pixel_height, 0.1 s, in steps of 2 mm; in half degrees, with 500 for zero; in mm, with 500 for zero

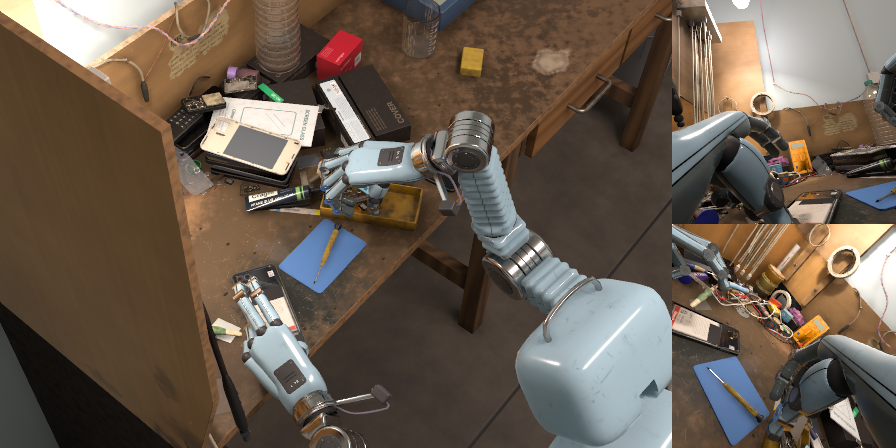R 39 1285 1033, 2 100 7, -98 1 20, 22, tips 14 63 129, 25 102 127, 6 102 127, -12 130 122, -27 133 106. L -88 1330 848, -7 64 77, 61 63 -48, 108, tips 14 -29 126, 25 -155 128, 6 -155 127, -9 -63 72, -21 -61 62. Camera 2145, 0 79 61, 100 0 0

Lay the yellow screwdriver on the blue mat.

R357205430500500500499t500500500m500500500r500500500l500500500 L274317407t500500500r500500499l501500500
